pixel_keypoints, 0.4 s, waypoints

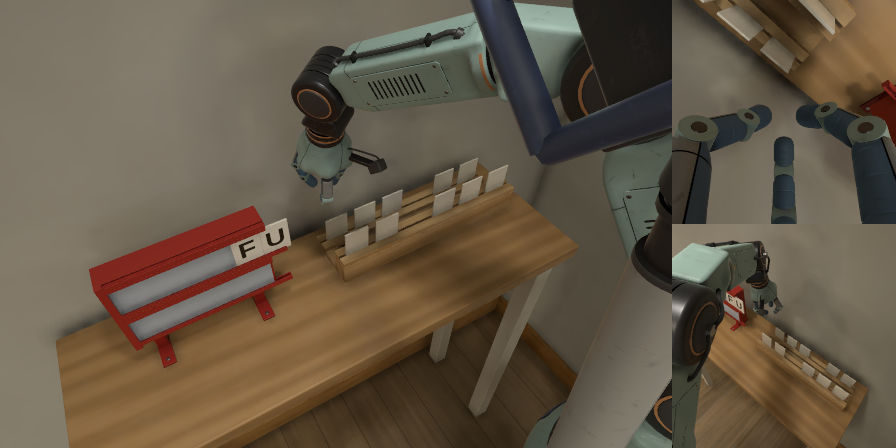R -22 -70 843, -4 45 89, -80 52 -30, 24, tips 0 -20 146, 18 10 146, -17 10 146. Base. Camera 765, -5 -68 -73

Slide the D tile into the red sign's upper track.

R474399534490435533481470528t500500500i500500500m500500500 B500500500
